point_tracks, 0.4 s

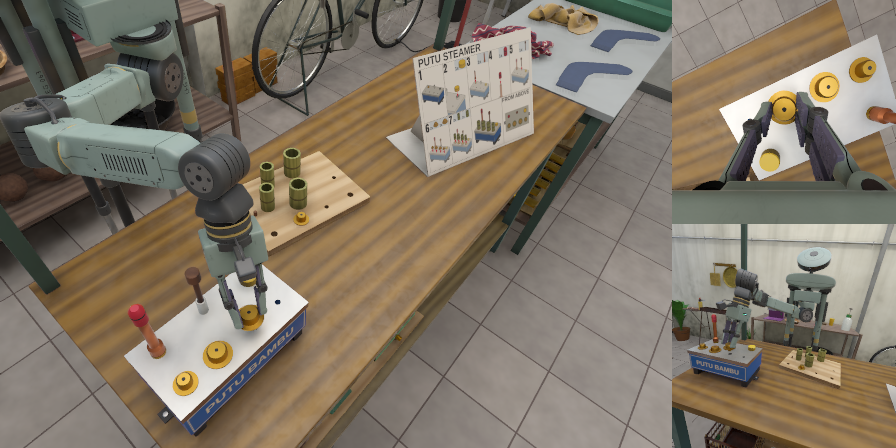R -141 133 685, 6 84 53, -91 27 -32, 30. Base. Camera 781, 7 -66 -75
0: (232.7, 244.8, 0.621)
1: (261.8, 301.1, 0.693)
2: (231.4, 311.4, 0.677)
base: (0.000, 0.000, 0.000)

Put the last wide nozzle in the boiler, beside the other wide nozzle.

0: (232.7, 245.6, 0.623)
1: (260.1, 302.3, 0.694)
2: (233.1, 311.4, 0.680)
